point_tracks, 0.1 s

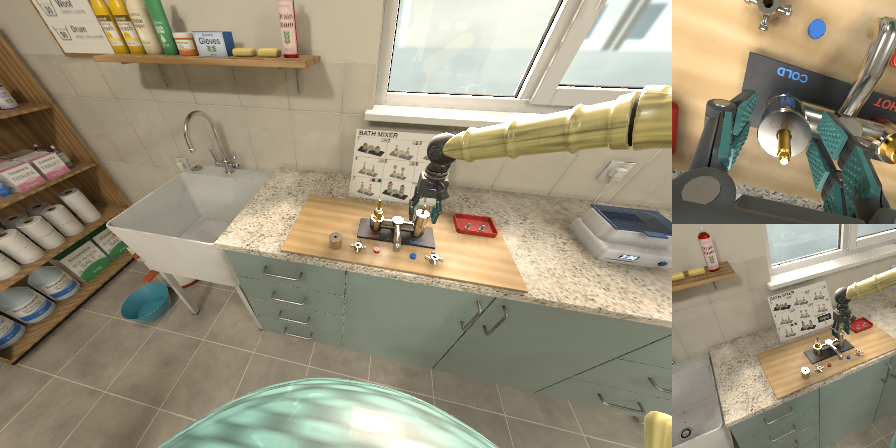R 299 -33 776, 0 75 66, -98 -14 16, 62. Base. Camera 612, 0 -75 -66
0: (431.0, 183.3, 0.697)
1: (433.7, 215.0, 0.769)
2: (409.1, 211.9, 0.783)
base: (0.000, 0.000, 0.000)

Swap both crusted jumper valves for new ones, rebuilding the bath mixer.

0: (431.5, 181.7, 0.693)
1: (434.2, 213.7, 0.766)
2: (409.4, 210.6, 0.779)
